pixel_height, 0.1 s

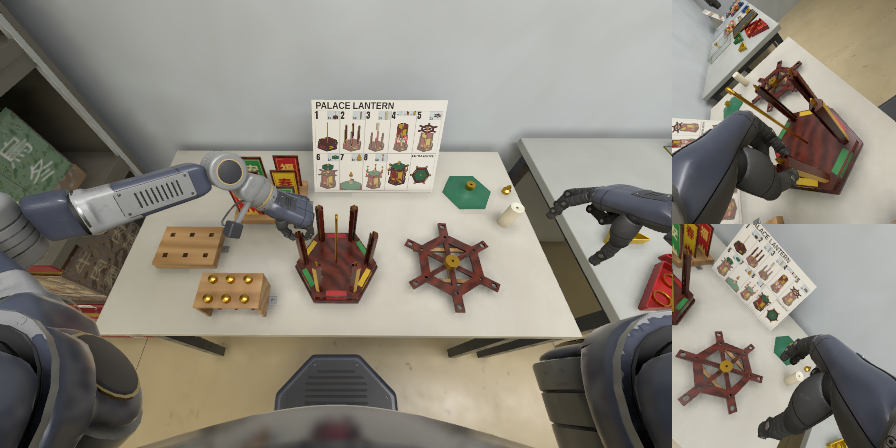R 431 412 243, -1 100 0, -26 -1 97, 86, tips 15 -4 124, 24 94 126, 6 99 125, -10 40 66, -21 39 60. L -87 555 319, 0 100 0, -100 0 3, 8, tips 16 -30 124, 15 -61 126, 6 -45 63, -10 -43 55, -22 -42 51. Base. Head 0 57. Camera 748, 0 84 54, 100 0 0

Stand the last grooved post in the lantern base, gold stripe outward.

R575232336500500500481t500512500i500490500m500488500r500500500l500500500 L299235192500500500503t500503500i500497500m500500500r500500500l500500500 E501499
